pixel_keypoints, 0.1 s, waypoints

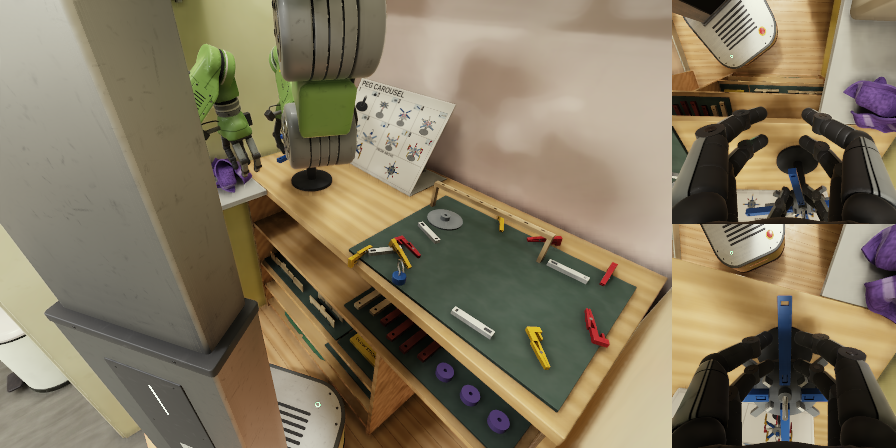R -131 -228 998, -1 81 59, -80 -36 48, 23, tips 19 -20 146, 18 20 146, -18 19 146, -18 -20 146. L -246 -157 888, 9 75 65, -62 -47 63, 38, tips 18 27 147, 18 -27 147, -18 -27 147, -18 27 147. Base. Camera 558, 0 -80 -60

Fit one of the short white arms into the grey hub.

R458318479469383474451375487t499488501i500513501m500512500r500488500 L397350500405407500414418500t500500500i500500500m500500500r500500500 B500500500
